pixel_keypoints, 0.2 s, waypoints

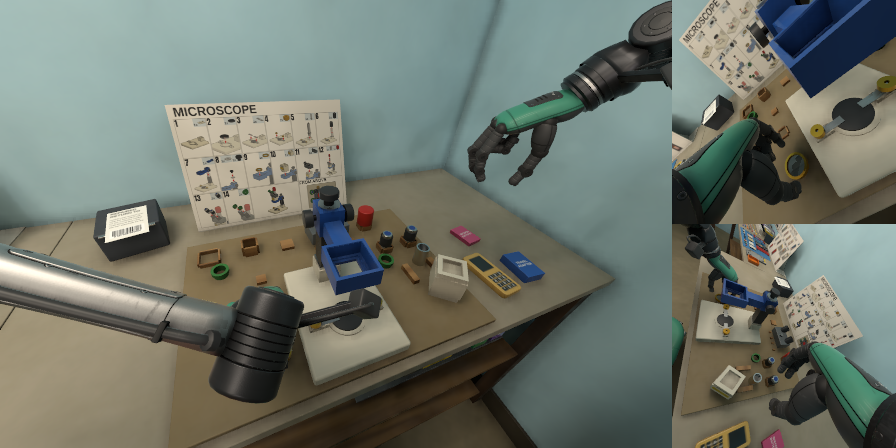R 279 -84 437, -5 79 61, -96 -21 19, 39, tips 15 20 124, 24 74 125, 6 73 125, -10 41 66, -21 39 59. L -91 178 390, -6 80 60, 35 58 -73, 37, tips 15 -11 124, 15 -83 125, 6 -44 74, -10 -40 66, -21 -39 60. Base. Head -14 26. Camera 439, 5 -79 -61

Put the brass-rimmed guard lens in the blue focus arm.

R696322518680436515641428513t500500500m500500500r500500500l500500500 L432597499444696504437649495t499500500i500500500m500500499r500500500l501500500 B500500500 E500500
